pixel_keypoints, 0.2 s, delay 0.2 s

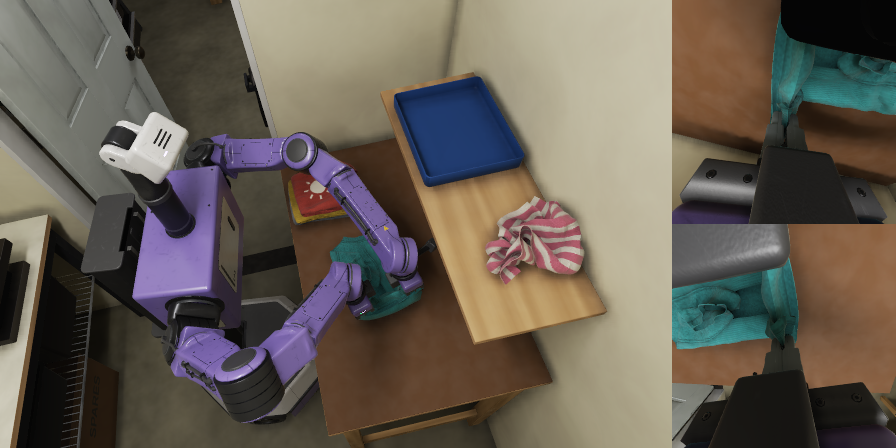R 72 213 1159, 26 43 87, 41 77 -50, 4. L 193 159 1172, 27 43 86, -40 -77 51, 8. Base. Camera 1223, -8 -52 -85

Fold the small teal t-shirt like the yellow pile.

R516601500526617498528625501 L567566499571585497574594501 B500500500
